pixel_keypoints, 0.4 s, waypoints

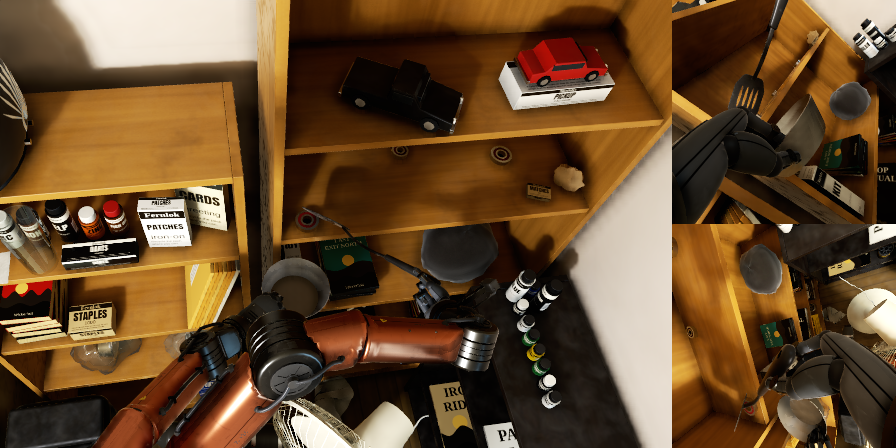R 155 95 1112, -48 -70 52, 23 47 85, 2, tips 13 32 105, 20 62 108, 5 31 74, -9 36 47. L -117 183 1224, 23 15 96, -59 81 2, 0, tips 13 -34 104, 18 -44 106, 2 -43 106, -9 -46 101. Camera 2214, 10 -52 -85

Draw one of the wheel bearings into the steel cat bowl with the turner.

R619649501579571502580576498t504520492i498481497m500500501r500500501 L422631500439638500446624500t503469482i497521489m502507496r500503499
